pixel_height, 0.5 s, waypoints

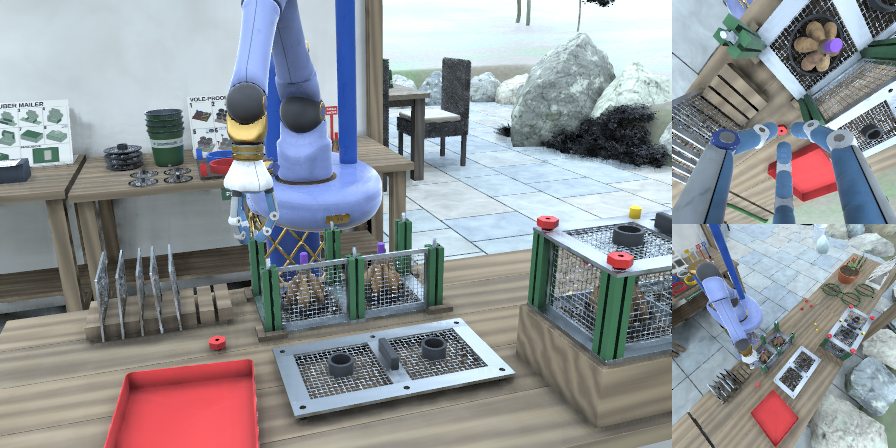R -178 396 1093, -4 100 -6, 56 -3 -83, 18, tips 0 -17 146, 15 9 146, -15 8 147. Base. Camera 584, -1 33 94, 100 3 0

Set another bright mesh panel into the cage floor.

R193222208500572501501t500500500i500500500m501500500 B500500500
